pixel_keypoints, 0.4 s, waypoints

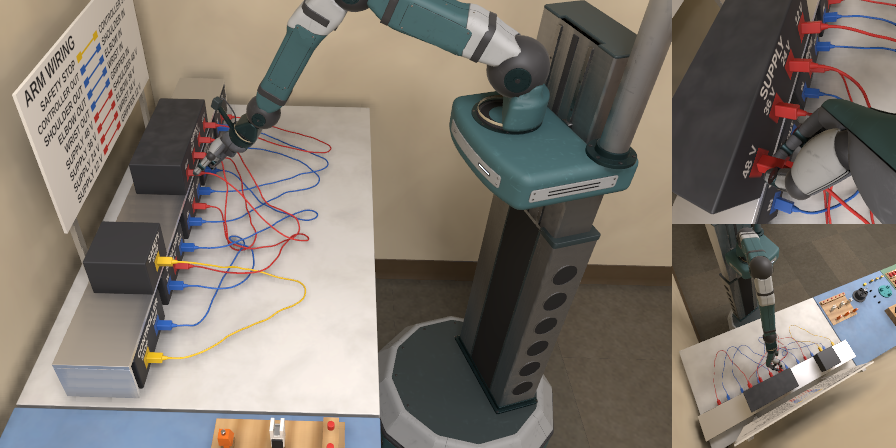R -328 -128 1461, -73 68 2, -7 -10 99, 4, tips 15 33 124, 16 58 125, 6 45 63. Base. Camera 1814, 1 -75 -66

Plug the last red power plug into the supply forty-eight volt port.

R399367500361419495364419505t500489500i499512500m500499504 B500500500
